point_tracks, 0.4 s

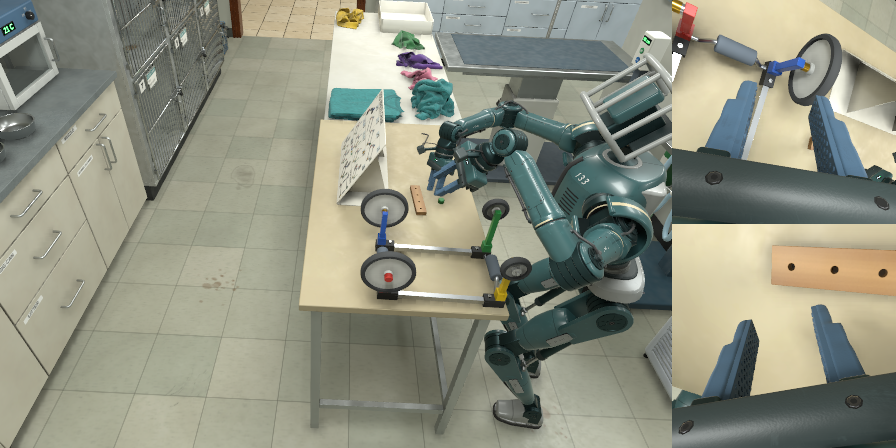R 344 -121 1639, -19 91 38, -29 -42 86, 41. L 268 -103 1194, -59 38 72, -3 -90 44, 41. Base. Camera 1882, 4 -75 -66
0: (442.3, 155.9, 1.594)
1: (437.1, 191.9, 1.613)
2: (428.8, 185.6, 1.666)
10: (477.2, 160.7, 1.108)
11: (437.9, 172.7, 1.208)
12: (441.0, 193.0, 1.181)
base: (0.000, 0.000, 0.000)

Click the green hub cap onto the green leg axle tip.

0: (449.4, 156.7, 1.599)
1: (447.6, 190.2, 1.653)
2: (437.4, 181.3, 1.695)
10: (485.9, 156.8, 1.199)
11: (445.1, 175.1, 1.278)
12: (448.4, 188.8, 1.233)
